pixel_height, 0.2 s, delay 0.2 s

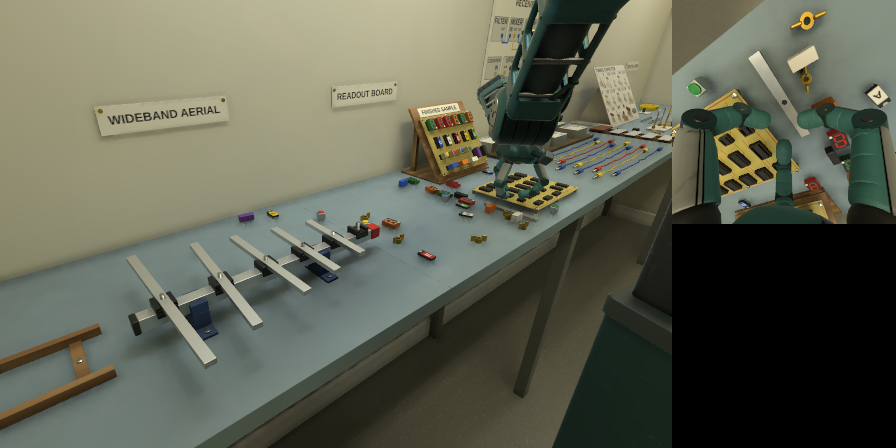R 418 331 837, 0 100 0, -93 0 36, 33, tips 0 -25 137, 21 12 137, -21 12 136. Base. Camera 368, 0 44 90, 100 0 0

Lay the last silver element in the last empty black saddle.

R506204015500500500501t500500500i500500500m499501501 B500500500
